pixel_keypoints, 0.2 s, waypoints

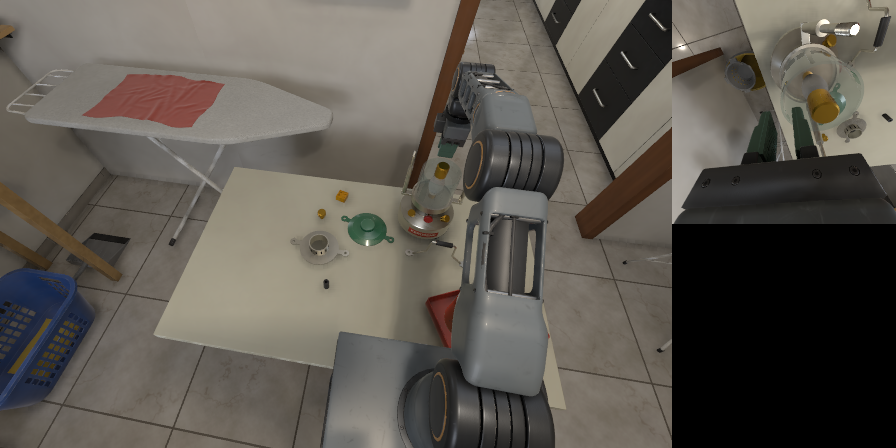R 289 -198 816, 0 56 83, -22 81 -55, 22. Base. Camera 812, 0 -56 -83

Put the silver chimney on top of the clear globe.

R623312463608360481607392452 B500500500
